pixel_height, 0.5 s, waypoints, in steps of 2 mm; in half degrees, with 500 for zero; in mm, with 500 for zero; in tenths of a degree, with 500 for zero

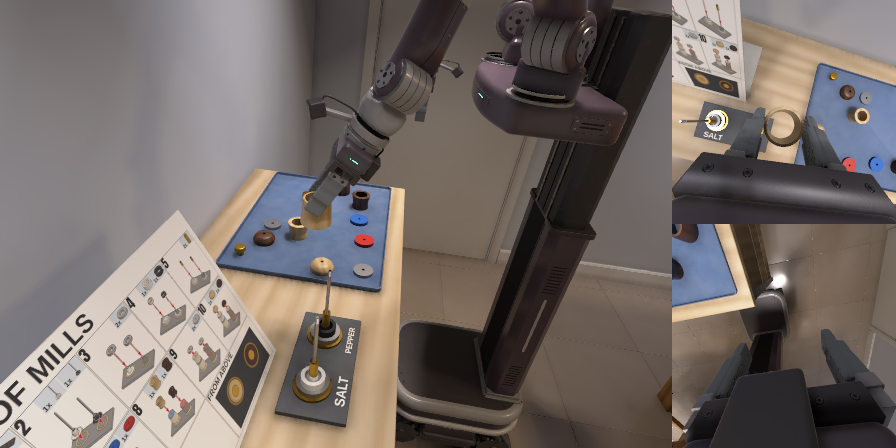R 286 368 1285, 0 100 0, 16 0 99, 94. L -6 332 619, -50 87 4, 7 -1 100, 49. Base. Camera 1431, 4 52 85, 100 -8 0

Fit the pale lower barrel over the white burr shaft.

R419111532 L319269538499471500490 B500500500
